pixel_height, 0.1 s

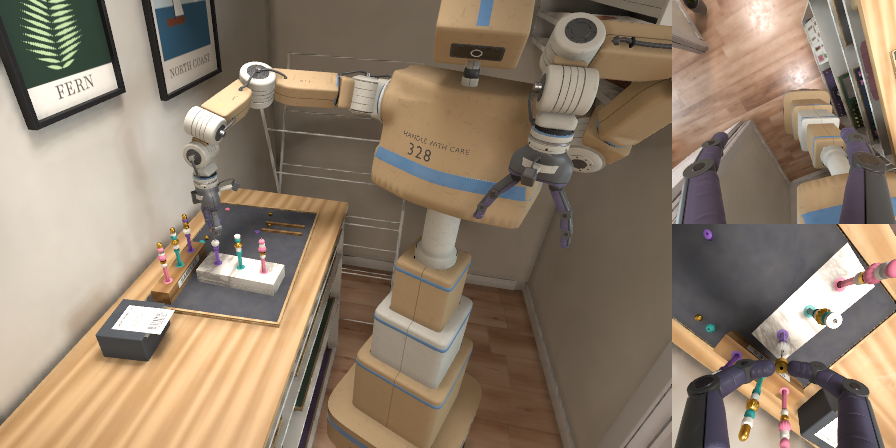R -311 647 940, 0 100 0, 53 0 -85, 11, tips 0 -17 130, 0 11 130. L 340 388 612, 0 100 0, -82 0 57, 126, tips 0 75 146, 0 -74 147. Base. Camera 806, 2 54 84, 100 -4 0

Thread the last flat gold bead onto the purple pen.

R213232157500500500489t500502499i500496499 L520225419500500500500 B500500500
